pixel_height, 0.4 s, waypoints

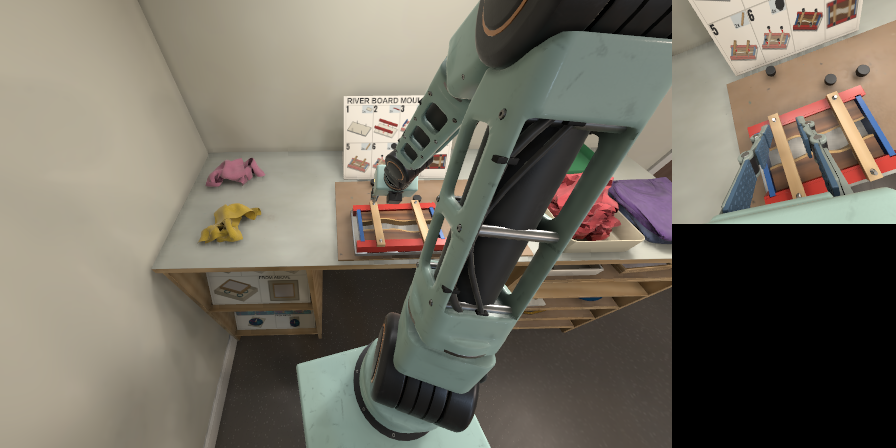R 147 529 540, 3 86 52, 100 0 -6, 44. Base. Camera 669, 0 77 64, 100 0 0

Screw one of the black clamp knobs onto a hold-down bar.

R405182153473540507500 B500500500
